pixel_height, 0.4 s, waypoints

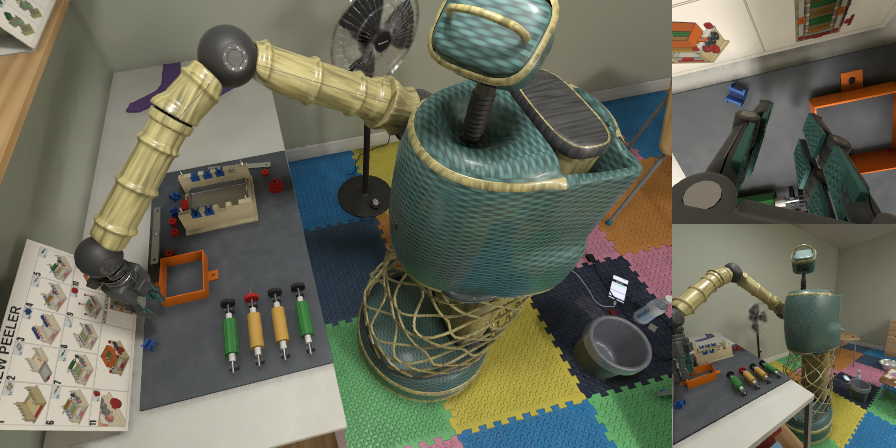R -509 897 419, 1 100 0, 27 0 96, 35. Base. Camera 1012, -3 81 59, 100 4 0

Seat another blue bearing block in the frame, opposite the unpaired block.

R141334080500509500500 B500500500
